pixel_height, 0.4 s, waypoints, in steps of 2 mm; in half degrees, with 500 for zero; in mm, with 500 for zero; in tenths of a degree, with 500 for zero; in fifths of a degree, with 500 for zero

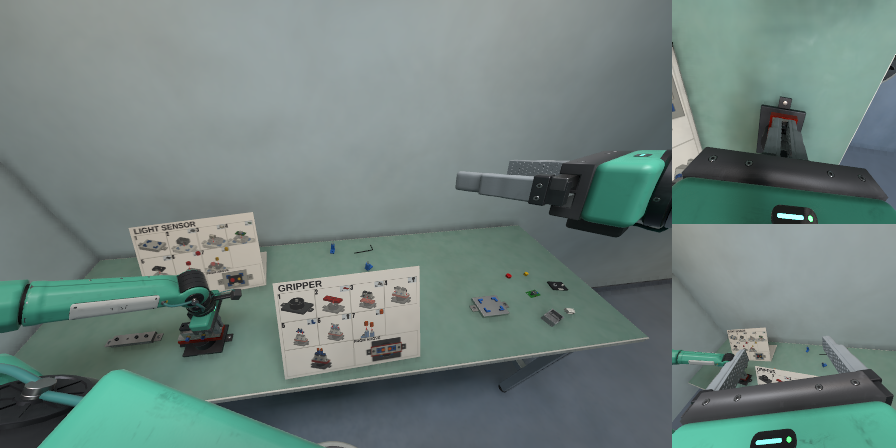R 201 131 256, -51 32 80, 86 11 51, 110. L -370 698 334, -1 100 0, 12 0 -99, 9. Base. Head 15 40. Camera 1638, 0 64 77, 100 0 0

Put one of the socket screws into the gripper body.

R496173753500500500500 L217327468500500500491 B500500500
